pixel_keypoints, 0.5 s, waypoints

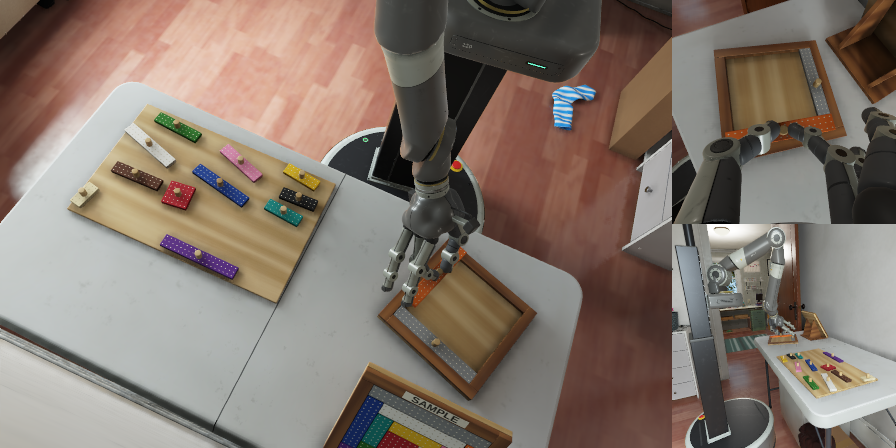R 205 85 1009, 18 83 53, -83 42 -37, 9, tips 0 -17 176, 30 107 170, 0 15 178, -30 107 170. Camera 1015, 10 -42 -90

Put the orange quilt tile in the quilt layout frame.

R597492514605563511598570515t500503499i500500500m500495498r500500499
